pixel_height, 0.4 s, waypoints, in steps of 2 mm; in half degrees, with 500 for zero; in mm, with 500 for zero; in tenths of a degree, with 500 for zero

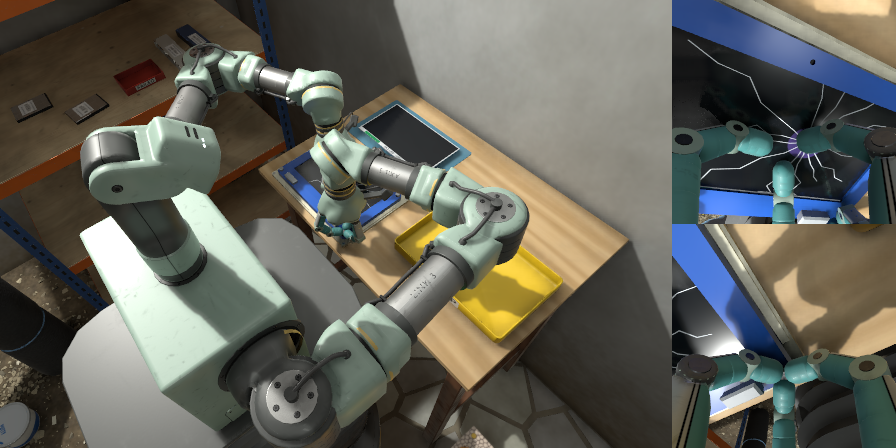R -42 807 546, 0 100 0, -37 0 -93, 4, tips 0 -10 132, 9 5 132, -9 6 132. L -45 809 686, 11 98 -14, 99 -11 1, 23, tips 0 20 133, 16 -9 131, -17 -10 133. Base. Camera 1644, -6 82 58, 100 8 0

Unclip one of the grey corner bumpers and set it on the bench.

R344232419500500500496t500509495i489494491m512493491 L342189405500501500501t500500500i502499503m500500500 B500500500
